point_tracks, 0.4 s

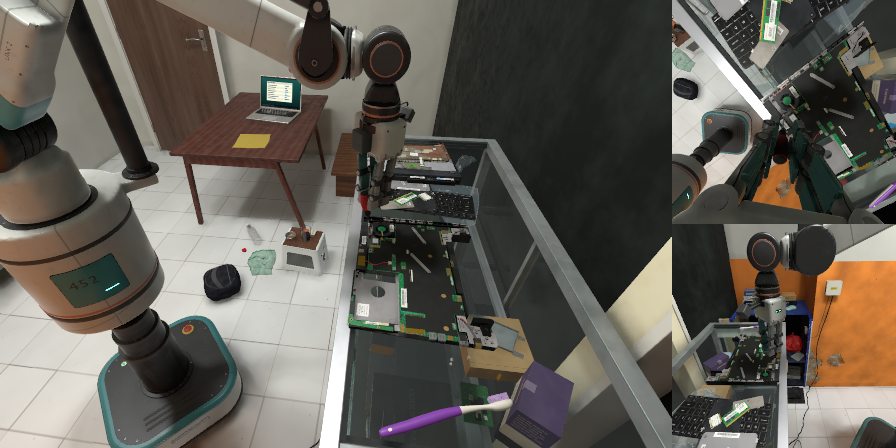R 76 -59 641, 0 79 62, 53 52 -66, 20. Camera 1462, 0 -78 -63
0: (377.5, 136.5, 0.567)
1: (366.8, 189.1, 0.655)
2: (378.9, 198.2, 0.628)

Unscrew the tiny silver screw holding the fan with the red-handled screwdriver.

0: (377.1, 138.3, 0.569)
1: (369.0, 192.8, 0.650)
2: (376.0, 197.0, 0.638)
